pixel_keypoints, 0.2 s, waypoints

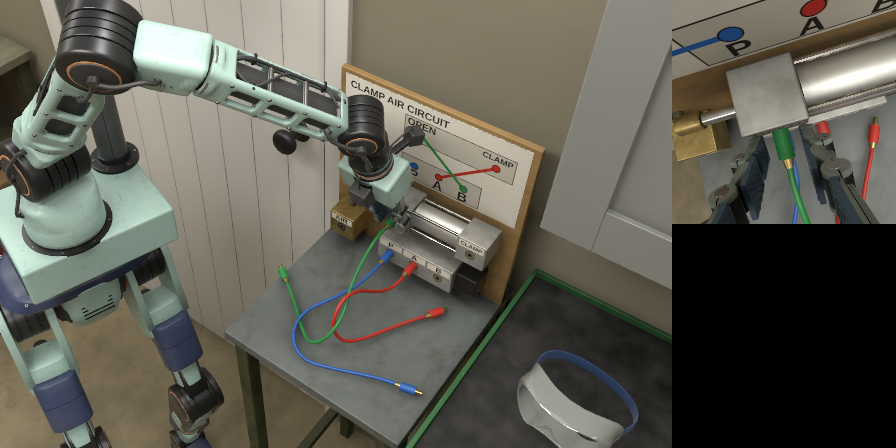R 93 -12 1271, 21 43 88, 79 45 -41, 32. Base. Camera 1075, 1 -69 -72

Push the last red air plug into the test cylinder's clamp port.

R540432479541475479564493481 B500500501
